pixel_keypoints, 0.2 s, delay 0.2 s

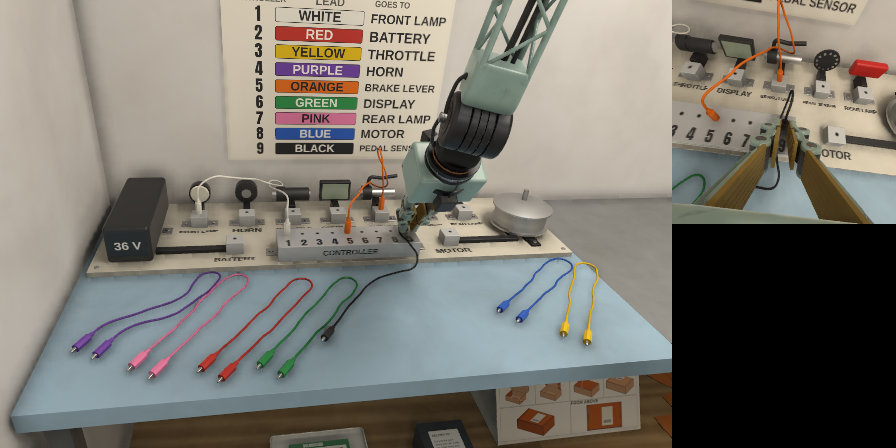R 155 -6 1018, -15 41 90, 98 -3 17, 11. Base. Camera 1414, 6 -87 -49

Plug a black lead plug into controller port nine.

R590455502568496502577495500 B500500500
